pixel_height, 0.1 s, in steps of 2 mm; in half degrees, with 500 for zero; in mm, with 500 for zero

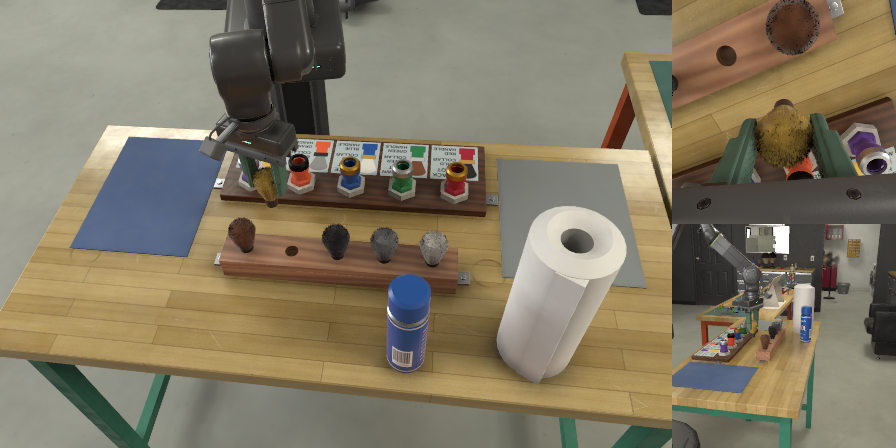R -151 661 638, 1 100 -1, -90 1 43, 41. Camera 1566, -5 77 64, 100 6 0

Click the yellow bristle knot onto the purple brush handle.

R256160455501488501491
